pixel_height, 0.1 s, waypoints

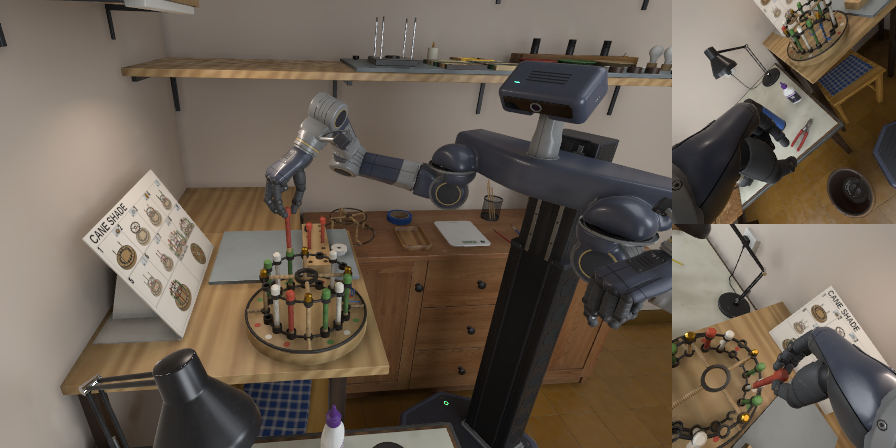R -100 368 814, 0 100 0, -85 0 -53, 11, tips 15 33 124, 24 57 126, 6 60 125, -10 42 56, -22 42 51. L 446 408 503, 0 100 1, 100 0 -6, 7, tips 15 -31 125, 15 -62 125, 6 -44 74, -10 -41 66, -21 -39 59. Base. Camera 639, 1 44 90, 100 -3 0

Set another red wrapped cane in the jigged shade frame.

R266227264500501501489t502511497i498493497m500495498r500500500l501499501 L604319231500500500501t500500500i499500500m500500500r500500500l500500500 B500500500
